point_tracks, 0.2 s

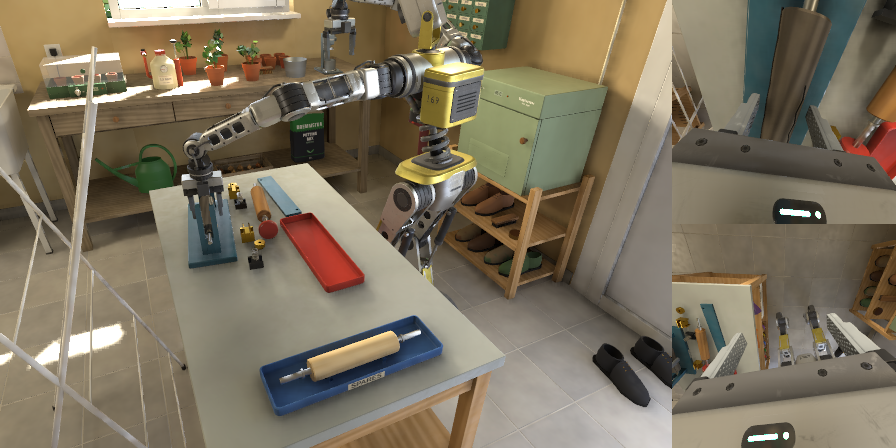R 14 -641 1682, 0 86 51, 77 -33 55, 110. L -382 -34 1332, 0 86 51, 96 -14 24, 64. Base. Camera 720, 0 -86 -51
0: (338.9, 17.7, 1.620)
1: (325.2, 54.7, 1.646)
2: (351.6, 50.7, 1.717)
10: (200.6, 174.7, 1.271)
11: (221.1, 209.7, 1.342)
12: (192.1, 213.5, 1.322)
base: (0.000, 0.000, 0.000)

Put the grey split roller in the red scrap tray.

0: (338.9, 17.6, 1.620)
1: (325.2, 54.6, 1.646)
2: (351.6, 50.6, 1.717)
10: (200.9, 175.9, 1.272)
11: (221.3, 210.9, 1.343)
12: (192.4, 214.6, 1.323)
